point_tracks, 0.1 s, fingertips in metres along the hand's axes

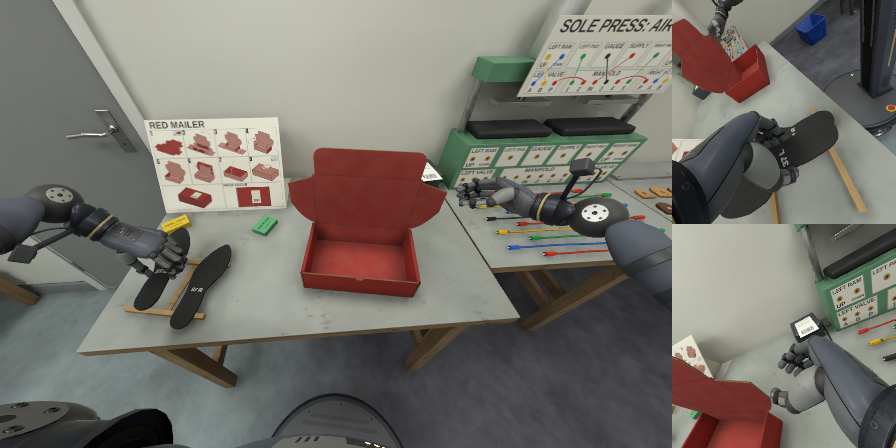R 318 -67 556, -88 13 46, 26 -67 69, 32, tips 15 24 124, 21 70 126, 4 70 126, -13 71 122, -27 73 109. L -417 117 535, 0 75 66, -100 1 -2, 41, tips 15 -19 124, 21 -74 125, 4 -76 125, -12 -79 121, -27 -72 110. Base. Head 6 46. Camera 545, 0 -70 -72
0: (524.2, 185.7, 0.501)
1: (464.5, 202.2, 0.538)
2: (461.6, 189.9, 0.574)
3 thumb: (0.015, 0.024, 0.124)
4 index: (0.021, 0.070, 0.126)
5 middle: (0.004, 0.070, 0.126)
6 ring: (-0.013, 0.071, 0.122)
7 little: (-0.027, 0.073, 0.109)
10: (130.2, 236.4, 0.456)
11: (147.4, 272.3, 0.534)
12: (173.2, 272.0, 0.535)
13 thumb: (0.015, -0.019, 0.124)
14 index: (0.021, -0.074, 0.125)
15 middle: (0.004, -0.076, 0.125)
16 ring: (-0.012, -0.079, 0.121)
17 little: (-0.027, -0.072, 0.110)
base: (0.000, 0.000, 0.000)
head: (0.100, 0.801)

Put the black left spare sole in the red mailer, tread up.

0: (524.2, 185.7, 0.501)
1: (464.5, 202.2, 0.539)
2: (461.7, 189.9, 0.574)
3 thumb: (0.015, 0.023, 0.124)
10: (160.9, 230.3, 0.458)
11: (176.9, 268.1, 0.534)
12: (197.4, 265.0, 0.541)
13 thumb: (0.016, -0.046, 0.117)
14 index: (0.020, -0.059, 0.122)
15 middle: (0.004, -0.066, 0.123)
16 ring: (-0.012, -0.074, 0.120)
